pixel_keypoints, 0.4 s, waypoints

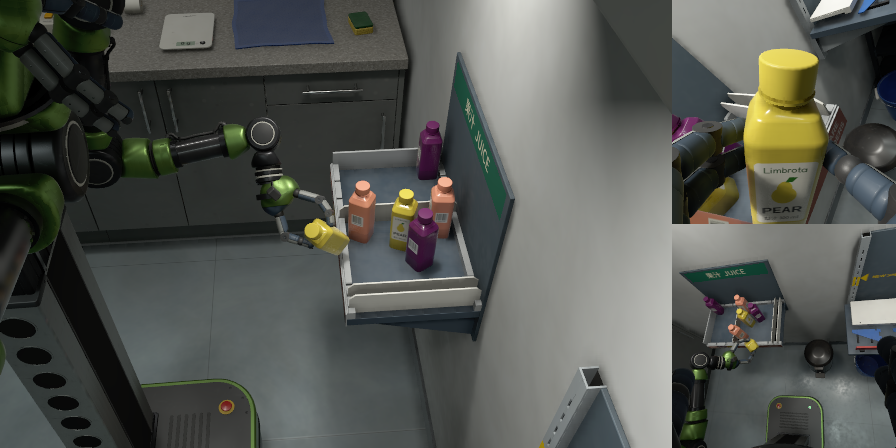R -234 -164 685, 61 32 72, 20 82 -54, 126, tips 0 -75 146, 12 74 147, -12 74 147. L -37 17 1391, 73 68 -6, -67 73 13, 45, tips 0 31 144, 12 -32 146, -12 -30 147. Base. Camera 2090, 0 -69 -73

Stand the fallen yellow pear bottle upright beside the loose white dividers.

R163164500274194500276339500 L465468507505527491518500510t500475492i500522494m500521494
